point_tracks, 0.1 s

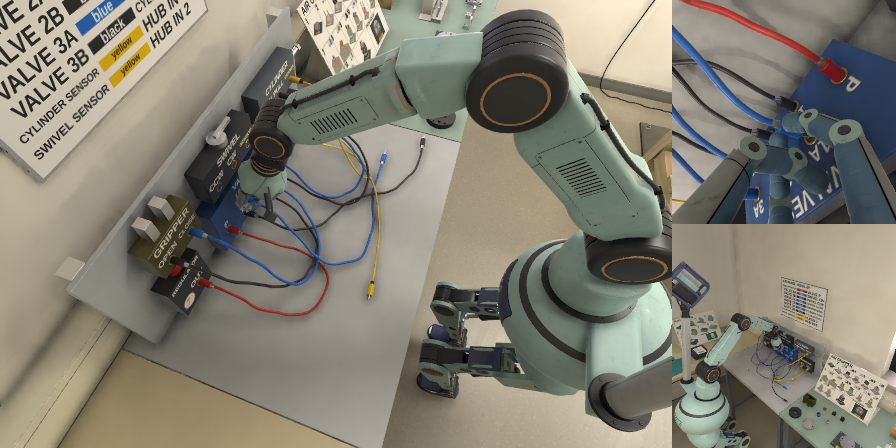R -175 -50 819, -32 40 86, -91 -40 -15, 17, tips 0 28 102, 11 1 143, -11 0 143. Base. Camera 787, 1 -51 -86
0: (263.1, 171.6, 0.716)
1: (262.7, 203.7, 0.821)
2: (246.7, 196.8, 0.816)
3: (0.000, 0.028, 0.102)
4: (0.011, 0.001, 0.143)
5: (-0.011, 0.000, 0.143)
base: (0.000, 0.000, 0.000)

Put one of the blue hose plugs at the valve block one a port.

0: (260.6, 170.8, 0.717)
1: (259.6, 202.6, 0.822)
2: (245.3, 196.4, 0.817)
4: (-0.008, -0.001, 0.132)
5: (0.008, -0.001, 0.132)
